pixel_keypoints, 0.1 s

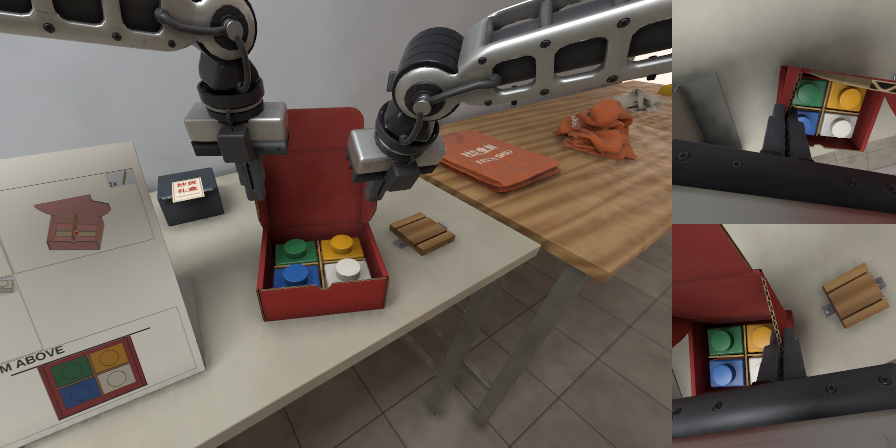R 60 -49 463, -13 41 90, 97 -15 21, 2. L -117 -49 435, -1 69 72, 100 -2 3, 2. Base. Head 0 36. Camera 393, 0 -81 -59

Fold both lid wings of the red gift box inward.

R549383484528455497538454490 L410336490431451500419453495 B500500500 E499501
